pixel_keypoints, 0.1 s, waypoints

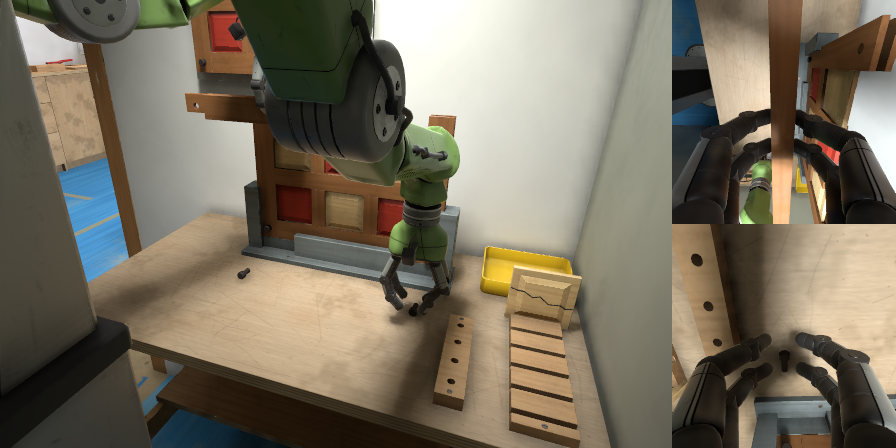R 133 131 740, -1 91 40, -94 -15 31, 24, tips 19 -20 146, 18 20 147, -18 21 146, -18 -21 146. L -98 -209 762, -1 91 41, 35 -38 86, 15, tips 18 14 145, 18 -17 145, -18 -17 146, -18 15 146. Base. Camera 470, 1 -91 -41

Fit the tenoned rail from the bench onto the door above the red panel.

R582523503589619502562611505t500500500i500500500m500500500r500501500 L481184504483293495479296512t500474485i500539476m500540476r500463477 B500500500
